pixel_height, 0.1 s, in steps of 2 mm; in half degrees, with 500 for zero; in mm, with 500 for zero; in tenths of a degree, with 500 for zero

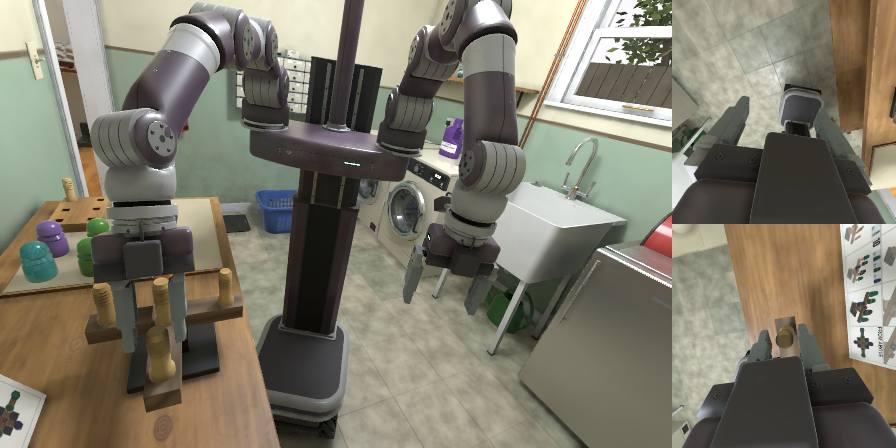R -169 312 268, 17 91 -36, -91 1 -41, 40. L 219 312 397, 0 100 0, -99 0 10, 94. Base. Camera 1351, 7 45 89, 99 -15 0

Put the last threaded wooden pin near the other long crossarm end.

R151307538500500500500 L439297519500500500500 B500500500
